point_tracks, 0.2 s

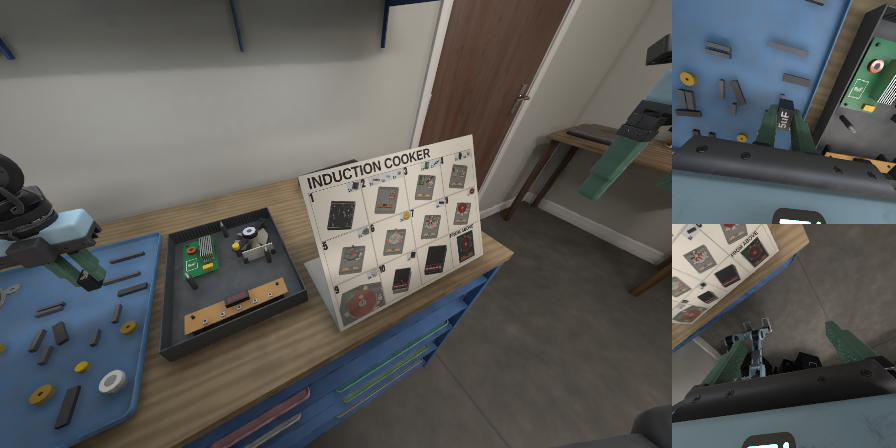R 380 -50 285, 0 76 65, 99 -8 10, 110. L -452 94 408, -1 76 65, 89 -29 35, 19. Base. Camera 1302, 0 -76 -65
0: (747.2, 69.9, 0.207)
1: (589.1, 187.1, 0.278)
2: (677.4, 180.2, 0.291)
10: (29.1, 224.8, 0.330)
11: (100.4, 270.8, 0.415)
12: (73.1, 278.7, 0.401)
base: (0.000, 0.000, 0.000)

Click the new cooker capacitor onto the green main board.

0: (747.7, 69.9, 0.206)
1: (589.3, 187.1, 0.278)
2: (677.5, 180.3, 0.291)
10: (77.2, 209.6, 0.358)
11: (129.1, 257.2, 0.439)
12: (116.5, 260.8, 0.432)
